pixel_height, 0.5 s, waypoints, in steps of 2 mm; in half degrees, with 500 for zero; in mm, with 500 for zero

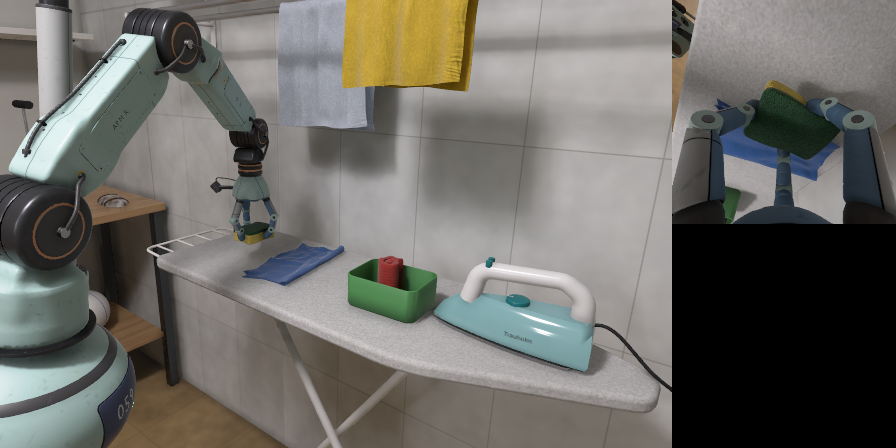R -212 372 1164, -1 100 0, 58 1 82, 57, tips 0 -36 147, 32 18 147, -32 18 147. Camera 1329, 0 29 96, 100 -1 0

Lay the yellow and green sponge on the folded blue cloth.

R288242469499493499479t500508498i490495498m510495497
